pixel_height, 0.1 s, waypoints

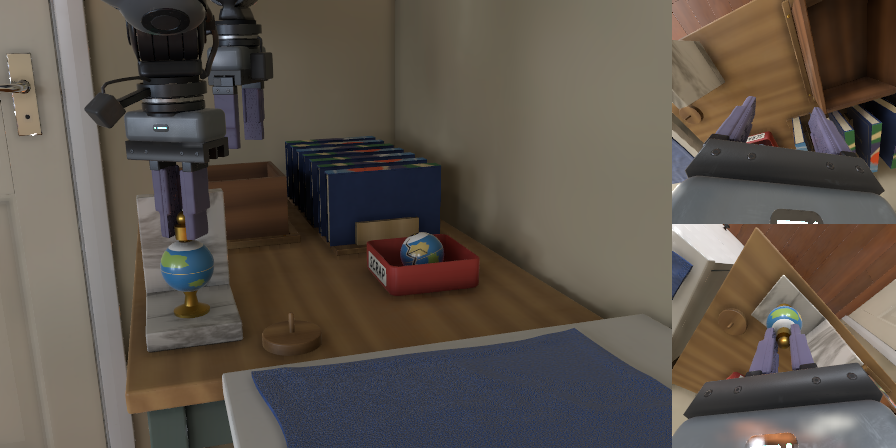R -168 190 702, 0 100 0, -93 0 37, 21. L -136 131 961, 0 100 0, 28 0 96, 76. Base. Camera 312, -1 27 96, 100 2 0

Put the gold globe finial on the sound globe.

R184224122500602500479 L241134182500500500500 B500500500
